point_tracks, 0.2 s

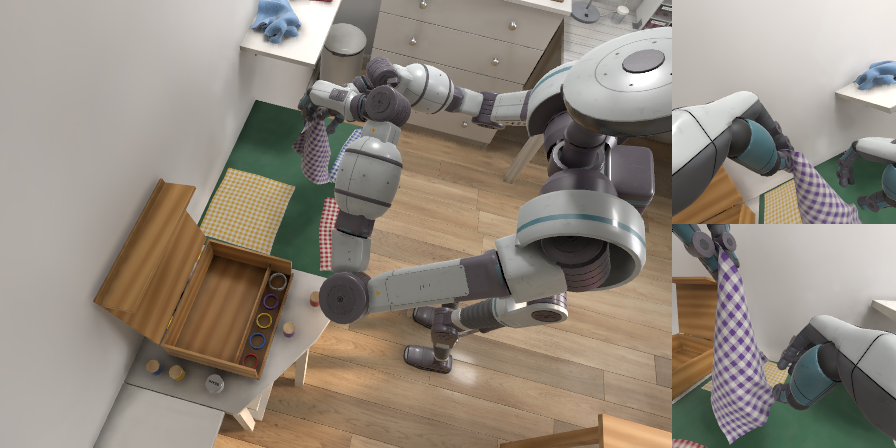R -53 -290 1428, -39 83 40, -92 -31 -26, 25, tips 22 35 153, 30 81 155, 6 81 154. L -59 -295 1231, -41 20 89, 84 47 28, 0, tips 20 -46 154, 30 -61 154, 5 -61 154. Base. Camera 1328, 9 -48 -87
0: (332.9, 92.3, 1.380)
1: (324.5, 131.6, 1.434)
2: (310.9, 126.3, 1.422)
3: (0.022, 0.035, 0.153)
4: (0.030, 0.081, 0.155)
5: (0.006, 0.081, 0.154)
10: (330.8, 91.5, 1.124)
11: (316.0, 113.8, 1.234)
12: (309.6, 109.8, 1.228)
13: (0.020, -0.046, 0.154)
14: (0.030, -0.061, 0.154)
15: (0.005, -0.061, 0.154)
base: (0.000, 0.000, 0.000)

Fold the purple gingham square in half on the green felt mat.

3: (0.021, 0.034, 0.153)
4: (0.030, 0.080, 0.155)
13: (0.022, -0.059, 0.150)
14: (0.029, -0.054, 0.152)
15: (0.006, -0.058, 0.153)
